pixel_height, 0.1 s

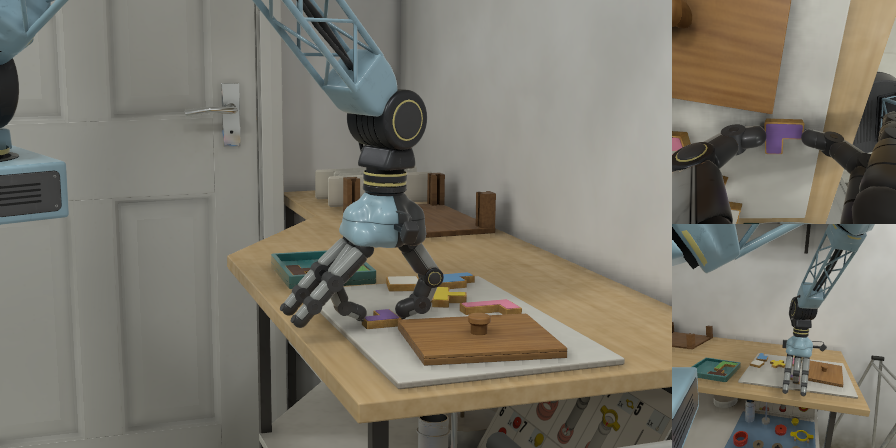R 61 416 1435, -3 100 -1, -96 -3 -28, 43, tips 0 -34 158, 30 125 157, 0 32 160, -30 125 157. Camera 438, 0 19 98, 100 1 0

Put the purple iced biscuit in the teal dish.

R380315022500500500496t500503499i500498502m500499500r500497503
